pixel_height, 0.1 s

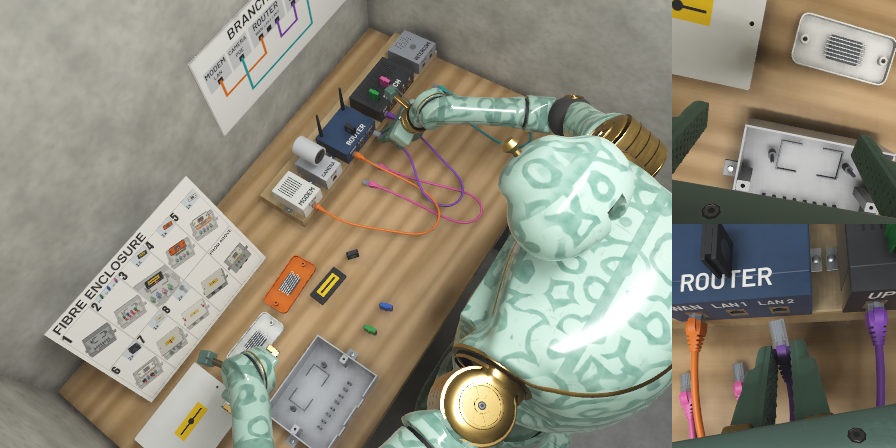R -16 1233 856, -54 80 26, 44 0 90, 12. L -298 1146 233, -22 96 16, 59 0 81, 110. Base. Camera 1303, -10 89 44, 99 11 0

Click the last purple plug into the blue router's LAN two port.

R382137058500500500488 L251379157
